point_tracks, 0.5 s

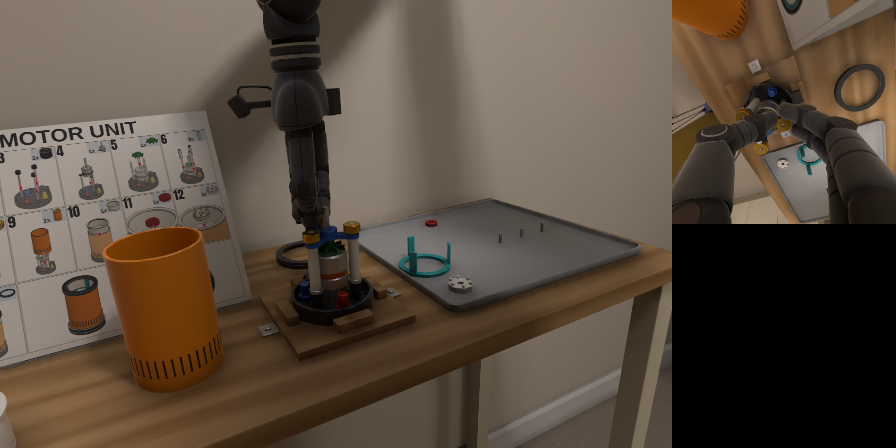R -33 -17 582, 8 94 32, 0 -32 95, 8, tips 0 -19 175, 15 2 172, -15 21 178. Base. Camera 307, -7 -94 -32
0: (300.5, 117.4, 0.543)
1: (309.2, 213.3, 0.569)
2: (310.3, 207.0, 0.596)
3: (0.000, -0.019, 0.175)
4: (0.015, 0.002, 0.172)
5: (-0.015, 0.021, 0.178)
base: (0.000, 0.000, 0.000)

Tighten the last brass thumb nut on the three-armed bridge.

0: (301.1, 118.1, 0.544)
1: (309.9, 213.0, 0.573)
2: (310.7, 208.1, 0.594)
3: (0.000, -0.011, 0.172)
4: (0.015, 0.004, 0.175)
5: (-0.015, 0.010, 0.175)
